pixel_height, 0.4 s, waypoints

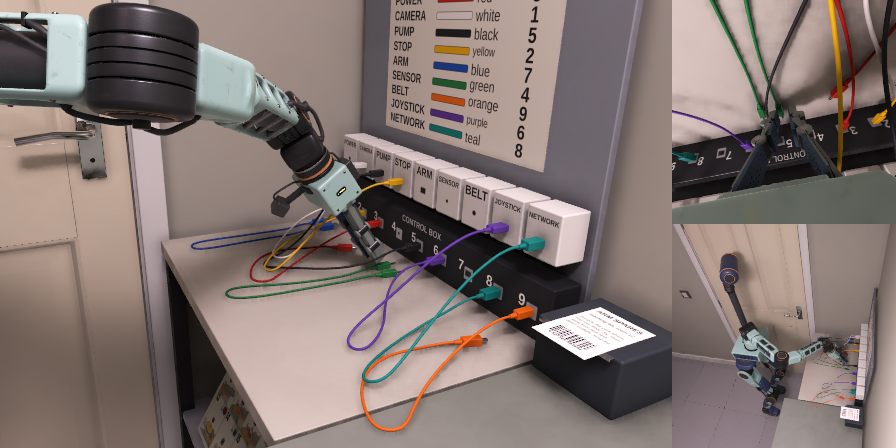R 64 365 922, 50 82 28, -49 1 87, 18. Base. Camera 405, 0 33 94, 100 -1 0

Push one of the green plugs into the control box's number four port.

R371248040500500500500 B500500500
